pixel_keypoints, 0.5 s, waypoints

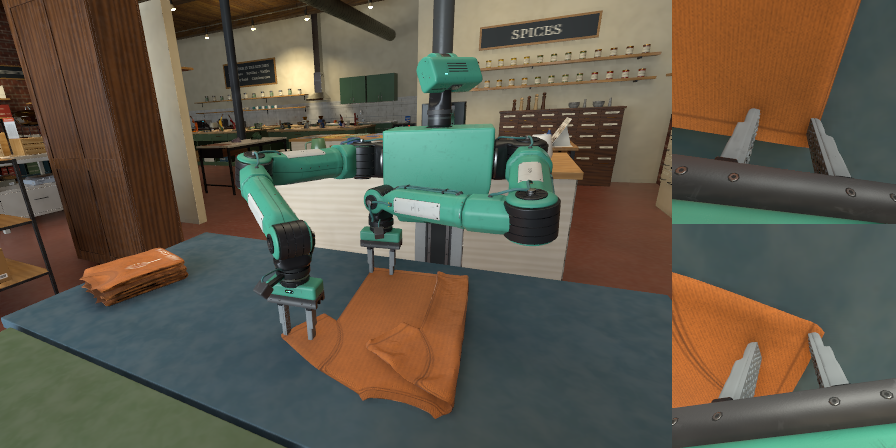R -79 228 764, 5 95 31, -93 -6 35, 48. L 133 130 1032, 5 95 31, -94 -6 35, 48. Base. Camera 459, -5 -95 -30

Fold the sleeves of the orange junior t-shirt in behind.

R458584502476663503451656500 L544509501534565500555569503 B500500500
